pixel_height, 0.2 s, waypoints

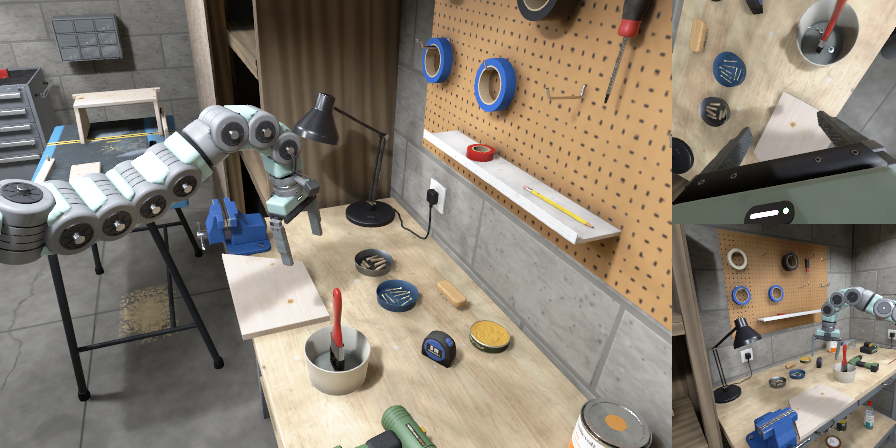R -77 613 963, 16 99 5, -51 13 -85, 110. Base. Camera 826, 0 50 87, 100 0 0

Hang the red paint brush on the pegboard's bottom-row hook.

R302247214502493493495
